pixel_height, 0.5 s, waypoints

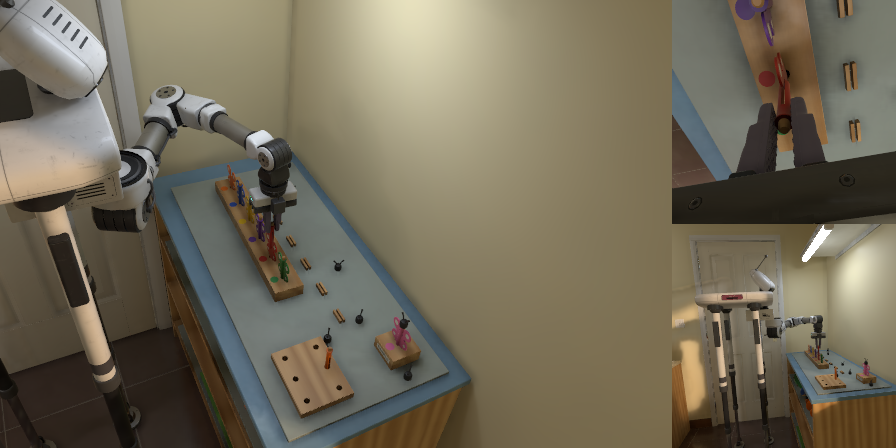R -76 965 1081, -1 100 -1, 90 1 44, 13. Base. Camera 1117, 6 66 75, 100 -9 0

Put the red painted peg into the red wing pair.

R271238106500500500487
